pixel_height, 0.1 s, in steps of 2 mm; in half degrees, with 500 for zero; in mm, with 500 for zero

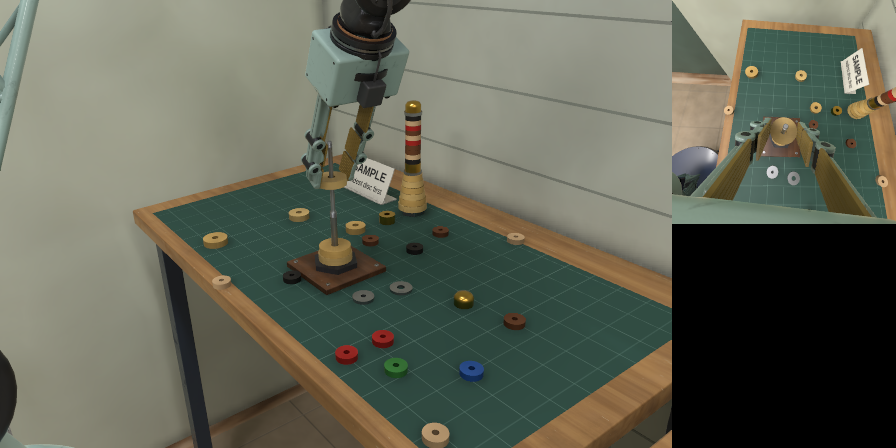R -22 349 975, -22 90 37, 87 1 50, 50. Camera 1343, -2 42 91, 100 4 0

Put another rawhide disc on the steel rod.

R332187480500500499494
